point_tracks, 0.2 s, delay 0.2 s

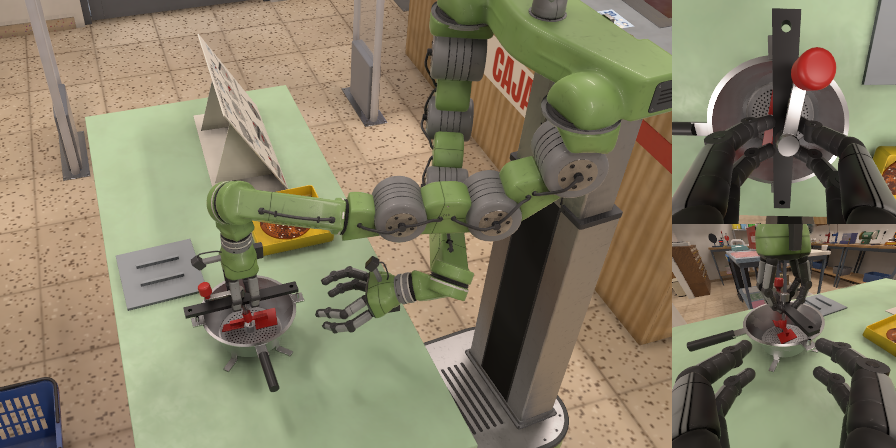R -15 158 1521, -92 20 33, 12 -66 74, 70, tips 18 -43 147, 18 43 147, -18 43 147, -18 -43 147. L -192 149 1545, -2 75 66, -32 -63 71, 17, tips 18 16 146, 18 -17 146, -18 -17 146, -18 16 146. Base. Camera 2067, 2 -75 -67
0: (383.8, 291.2, 1.481)
1: (324.7, 318.3, 1.487)
2: (330.4, 285.5, 1.554)
3: (0.018, -0.043, 0.147)
4: (0.018, 0.043, 0.147)
5: (-0.018, 0.043, 0.147)
6: (-0.018, -0.043, 0.147)
10: (237.1, 253.6, 1.465)
11: (239.2, 289.6, 1.558)
12: (243.3, 302.3, 1.532)
13: (0.018, 0.016, 0.146)
14: (0.018, -0.017, 0.146)
15: (-0.018, -0.017, 0.146)
16: (-0.018, 0.016, 0.146)
base: (0.000, 0.000, 0.000)

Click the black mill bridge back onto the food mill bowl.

0: (383.6, 291.4, 1.481)
1: (324.6, 318.6, 1.487)
2: (330.3, 285.5, 1.554)
3: (0.018, -0.044, 0.147)
10: (236.1, 252.8, 1.469)
11: (239.0, 291.2, 1.556)
12: (241.5, 298.7, 1.541)
13: (0.018, -0.014, 0.129)
14: (0.018, 0.027, 0.116)
15: (-0.018, 0.026, 0.117)
16: (-0.018, -0.025, 0.120)
